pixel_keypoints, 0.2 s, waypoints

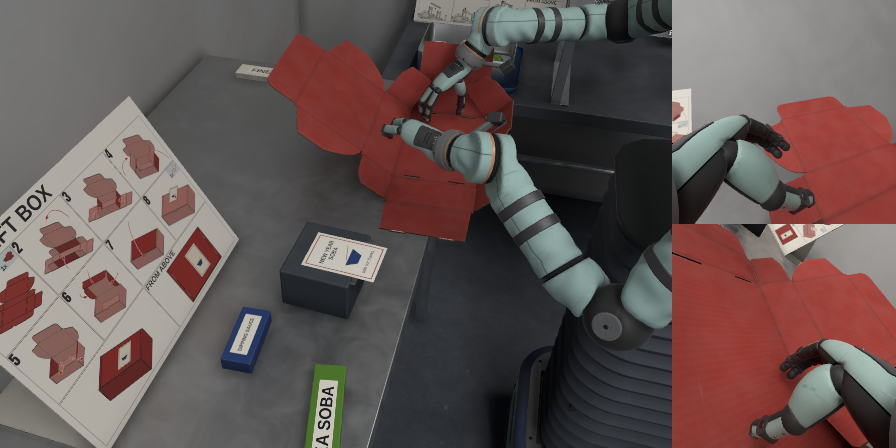R 231 -238 1356, 1 75 67, -95 22 -23, 62, tips 13 2 105, 18 77 106, 3 77 106. L 128 -151 1111, -10 0 99, 90 43 9, 50, tips 13 -8 105, 17 -70 106, 3 -71 106. Base. Camera 1556, -1 -75 -67

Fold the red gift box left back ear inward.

R611261495621330499587345491t500500500i500500500 L574385498574398500536375493t500500500i500500500m500500500 B500500500
